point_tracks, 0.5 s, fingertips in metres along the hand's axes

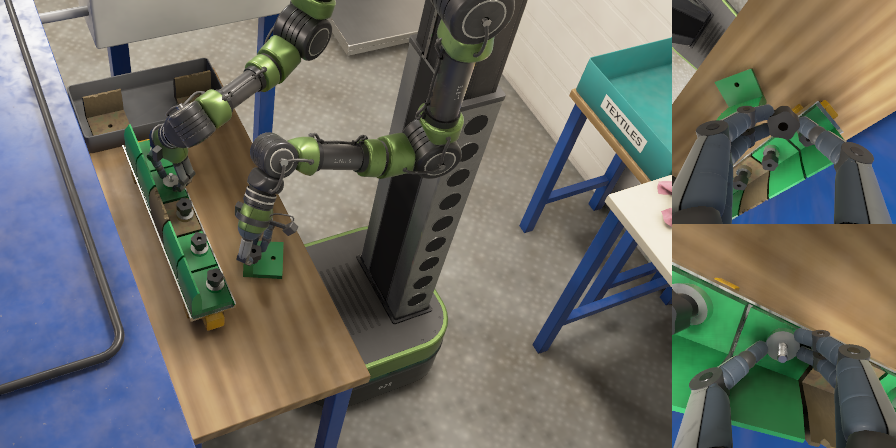R -375 -103 1945, -10 61 79, 83 49 -28, 29, tips 0 -26 145, 12 19 147, -12 21 146. L -168 56 1740, -11 61 79, -39 70 -59, 25, tips 0 22 145, 12 -19 146, -12 -20 146. Base. Camera 2438, 11 -61 -79
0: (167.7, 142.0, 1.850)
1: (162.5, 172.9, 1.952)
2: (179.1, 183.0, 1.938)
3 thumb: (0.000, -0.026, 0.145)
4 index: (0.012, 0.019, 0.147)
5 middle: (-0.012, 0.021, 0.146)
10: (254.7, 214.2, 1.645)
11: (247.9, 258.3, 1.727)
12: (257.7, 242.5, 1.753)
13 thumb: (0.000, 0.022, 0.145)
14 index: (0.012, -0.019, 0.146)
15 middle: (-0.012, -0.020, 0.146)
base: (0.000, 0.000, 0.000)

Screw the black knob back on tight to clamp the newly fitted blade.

0: (167.7, 142.1, 1.850)
1: (159.0, 170.8, 1.954)
2: (182.8, 185.3, 1.935)
3 thumb: (0.000, -0.035, 0.145)
4 index: (0.012, 0.032, 0.147)
5 middle: (-0.012, 0.032, 0.147)
10: (254.7, 214.1, 1.645)
11: (249.5, 255.6, 1.731)
12: (256.1, 245.0, 1.749)
13 thumb: (0.000, -0.001, 0.136)
14 index: (0.012, 0.000, 0.138)
15 middle: (-0.012, -0.002, 0.139)
